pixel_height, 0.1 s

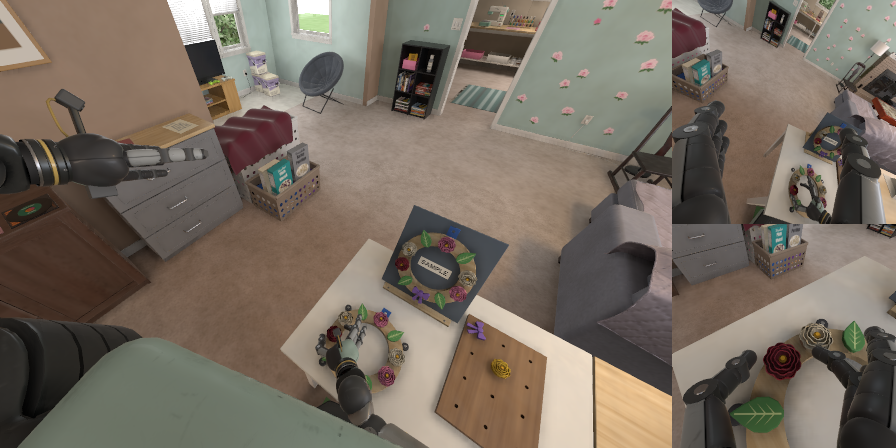R -2 799 262, -19 60 78, 94 -11 32, 64, tips 0 -41 144, 23 91 138, 0 40 146, -23 95 136. L -303 245 394, 50 42 76, 86 -34 -37, 126, tips 0 76 145, 23 -74 147, 0 -74 147, -23 -74 147. Base. Camera 861, 0 73 68, 100 0 0

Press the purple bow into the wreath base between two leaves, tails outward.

R336334086499498500504t500498500i500509494m500501500r500506495 L174157616 B500500500
